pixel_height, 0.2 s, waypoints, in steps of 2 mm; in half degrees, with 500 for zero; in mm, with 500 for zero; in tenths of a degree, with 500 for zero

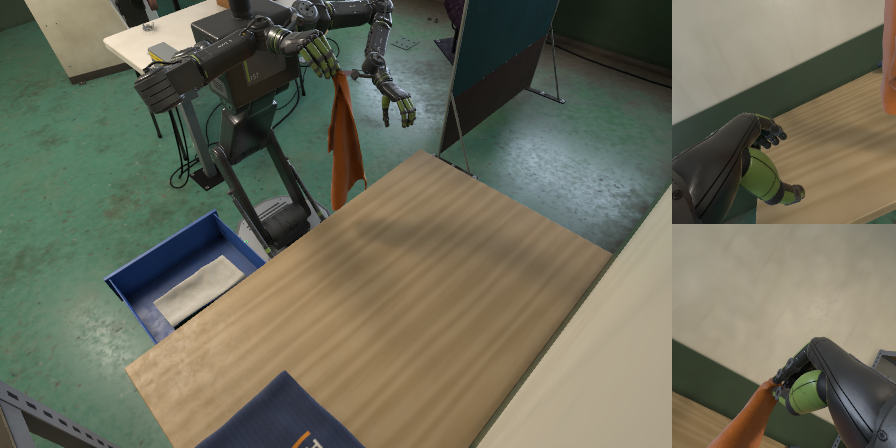R -29 509 930, 64 62 -45, 44 -78 -45, 0, tips 15 35 124, 22 50 126, 4 47 126, -13 47 122, -27 49 109. L 163 838 1162, 8 86 -50, -62 44 65, 70, tips 15 -4 125, 21 -89 125, 4 -89 125, -12 -90 122, -27 -90 109. Base. Camera 1849, -3 76 65, 100 5 0

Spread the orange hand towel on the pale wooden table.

R333068670500500500500t504532484i497479490m501491495r500500500l500500500 L395122505500500500501t500500500i500500500m500500500r500500500l500498500 B500500500
